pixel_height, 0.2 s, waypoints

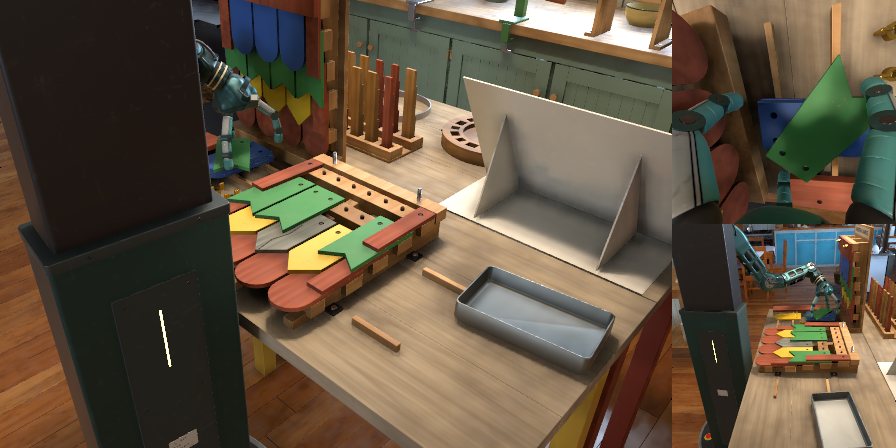R -184 575 1262, 26 97 0, -96 25 -12, 148, tips 0 -61 152, 84 48 146, -82 47 147. Base. Camera 633, 1 53 85, 100 -1 0

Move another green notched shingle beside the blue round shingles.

R250144058500500500499t500502500i497499502m502499502 B500500500
